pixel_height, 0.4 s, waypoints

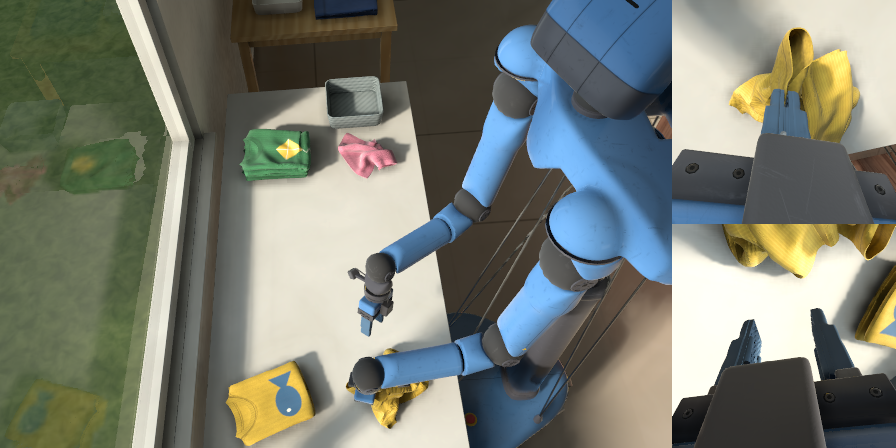R 28 1518 702, -10 97 -23, -59 -24 -77, 50. L 8 1549 532, -2 98 19, 23 -18 96, 2. Base. Camera 1676, -4 83 56, 100 5 0

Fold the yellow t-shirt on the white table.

R370337145503471502497 L366390128507503501498 B500500500
